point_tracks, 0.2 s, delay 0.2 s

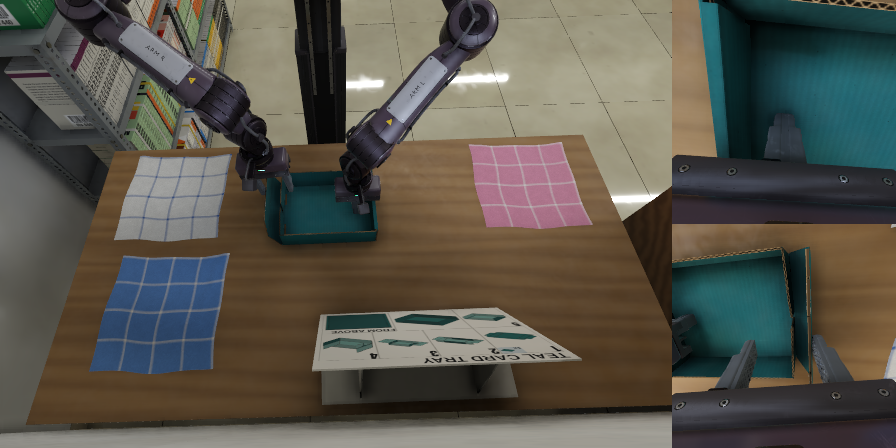R -146 -88 888, 15 46 88, -99 10 12, 59. L 56 -42 990, 3 47 88, -100 5 1, 0. Base. Camera 871, -2 -47 -88
0: (258.9, 156.5, 0.783)
1: (290.9, 185.1, 0.884)
2: (259.6, 188.6, 0.893)
10: (356.6, 182.5, 0.884)
11: (352.0, 207.8, 0.990)
12: (359.3, 207.4, 0.990)
base: (0.000, 0.000, 0.000)

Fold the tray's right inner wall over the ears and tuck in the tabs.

0: (280.8, 157.1, 0.785)
1: (310.4, 185.4, 0.886)
2: (279.1, 189.0, 0.895)
10: (356.4, 184.2, 0.892)
11: (351.7, 209.2, 0.998)
12: (359.0, 208.9, 0.998)
